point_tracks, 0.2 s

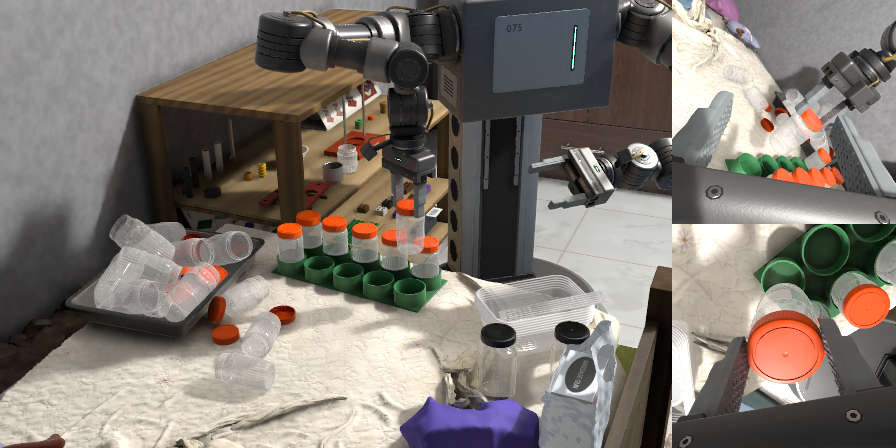R 145 -36 1662, 5 90 44, -57 -34 75, 54. L 402 -73 1605, -93 20 -30, -33 -81 48, 76. Base. Camera 923, -5 -90 -44
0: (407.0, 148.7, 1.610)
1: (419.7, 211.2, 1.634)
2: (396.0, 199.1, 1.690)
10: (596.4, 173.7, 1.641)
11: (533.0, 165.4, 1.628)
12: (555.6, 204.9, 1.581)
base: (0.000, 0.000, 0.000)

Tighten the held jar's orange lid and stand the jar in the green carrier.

0: (406.9, 149.0, 1.610)
1: (418.1, 210.8, 1.638)
2: (397.4, 200.2, 1.687)
10: (596.3, 173.7, 1.641)
11: (533.0, 165.4, 1.627)
12: (555.5, 205.0, 1.581)
